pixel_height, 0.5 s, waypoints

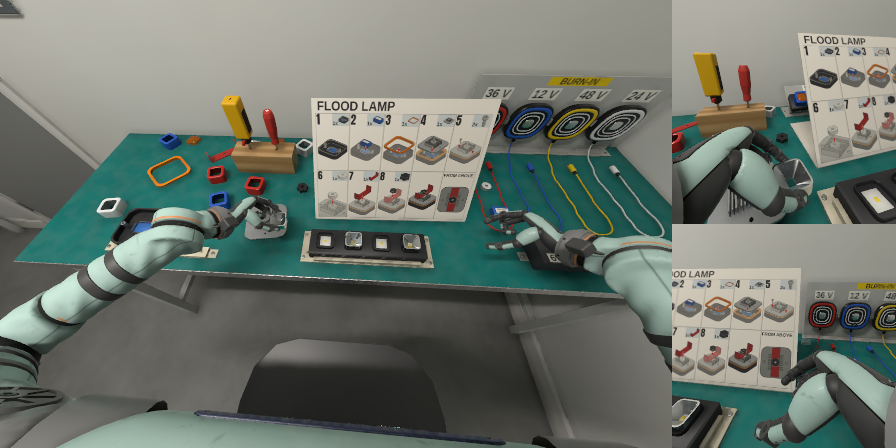R 332 423 249, -67 72 19, 27 0 96, 34, tips 13 7 105, 13 71 105, 6 36 62. L -148 444 302, 69 72 5, 7 0 -100, 22, tips 13 -15 104, 13 -63 105, 5 -38 53. Base. Camera 533, -1 84 54, 100 1 0

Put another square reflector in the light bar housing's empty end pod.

R490232110500500500501t500499500i500501500m500500500 L297227087499514500485t501486497i501514497m500500500 B500500500
